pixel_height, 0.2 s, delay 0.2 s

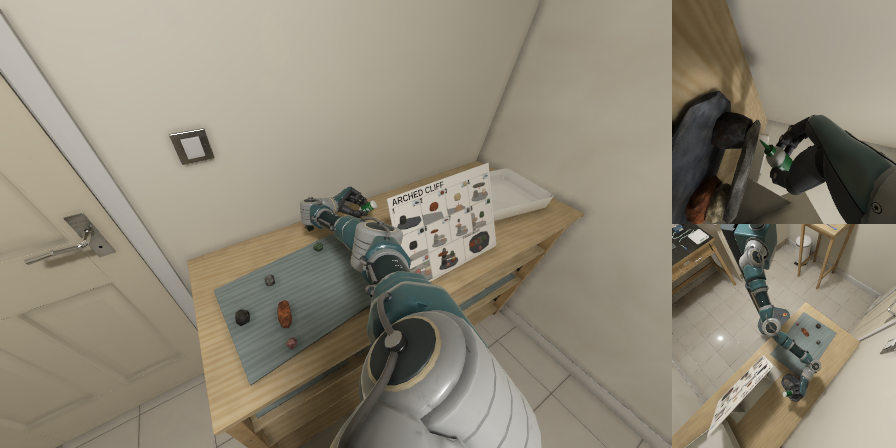R 101 568 728, 92 40 3, 5 -18 98, 25, tips 16 25 124, 24 65 126, 6 65 124, -10 43 56, -22 42 51. Base. Head -57 41. Camera 672, 0 66 75, 100 0 0

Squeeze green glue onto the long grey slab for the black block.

R363209097501499500485t501517496i499491498m500494499r500499500l501500500 B500500500 E501500
